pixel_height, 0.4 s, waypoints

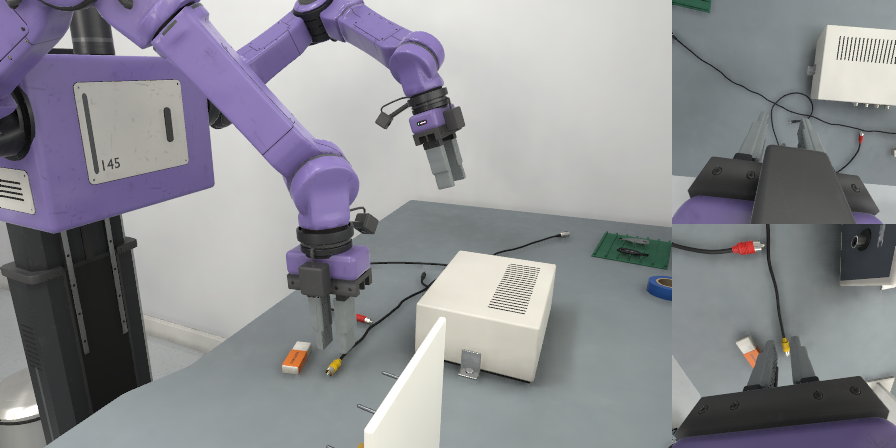R -7 328 558, 7 100 -4, 89 -8 -45, 22. L 200 181 847, 30 95 -12, -55 7 -83, 44. Camera 368, -1 30 95, 100 2 0

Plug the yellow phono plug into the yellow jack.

R336356013502500503496 L450176187
